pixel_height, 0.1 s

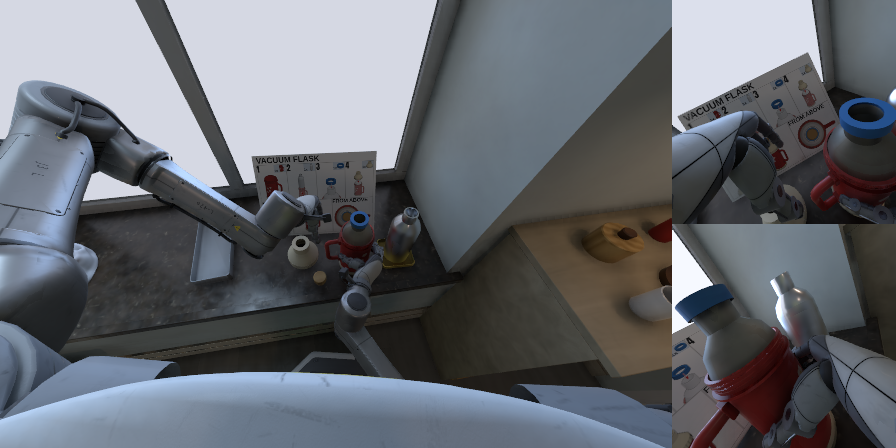R 70 672 385, -35 44 83, 92 1 38, 94, tips 9 -6 133, 26 105 137, 7 103 136, -10 102 132. L -48 573 408, 23 97 0, 0 0 -100, 56, tips 11 -2 134, 16 -100 136, 7 -47 80, -11 -44 71. Base. Head 3 54. Camera 771, 0 81 58, 100 0 0

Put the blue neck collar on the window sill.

R356248100500500500485t485539500i499489502m499483499r500496500 L331219233499498486499t500500500i500500500m500500500r500500500 B500500500
